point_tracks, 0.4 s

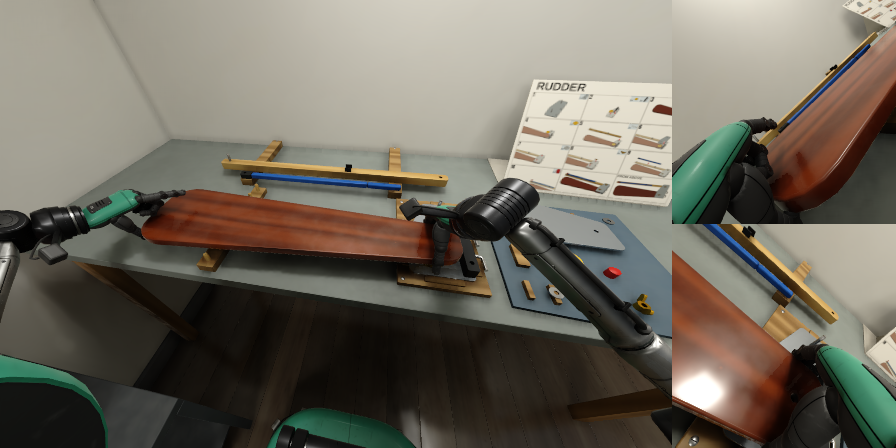R 210 50 490, 2 72 69, 16 -69 71, 96, tips 15 -12 122, 21 111 121, 5 101 126, -12 102 122, -28 105 101. L -430 -12 564, 35 28 89, -52 85 -6, 57, tips 16 -13 109, 24 -127 113, 6 -43 74, -10 -40 66, -21 -39 60. Base. Head 10 38. Camera 434, -2 -71 -71
0: (449.1, 202.7, 0.407)
1: (435.2, 267.6, 0.449)
2: (427.5, 227.1, 0.531)
3: (0.015, -0.012, 0.122)
4: (0.021, 0.111, 0.121)
5: (0.005, 0.101, 0.126)
6: (-0.012, 0.102, 0.122)
7: (-0.028, 0.105, 0.101)
10: (103.7, 200.2, 0.457)
11: (155.7, 231.1, 0.562)
12: (173.0, 205.2, 0.567)
13: (0.016, -0.013, 0.109)
14: (0.024, -0.127, 0.113)
15: (0.006, -0.043, 0.074)
16: (-0.010, -0.040, 0.066)
17: (-0.021, -0.039, 0.060)
base: (0.000, 0.000, 0.000)
head: (0.177, 0.658)

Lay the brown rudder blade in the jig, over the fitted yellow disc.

0: (447.7, 205.9, 0.411)
1: (433.9, 268.3, 0.456)
2: (427.0, 230.2, 0.533)
3: (0.011, 0.005, 0.125)
4: (0.021, 0.090, 0.127)
5: (0.005, 0.084, 0.126)
6: (-0.012, 0.095, 0.123)
10: (105.0, 201.3, 0.460)
11: (156.4, 231.7, 0.564)
12: (173.4, 206.7, 0.569)
13: (0.016, -0.015, 0.107)
14: (0.023, -0.127, 0.113)
15: (0.006, -0.043, 0.075)
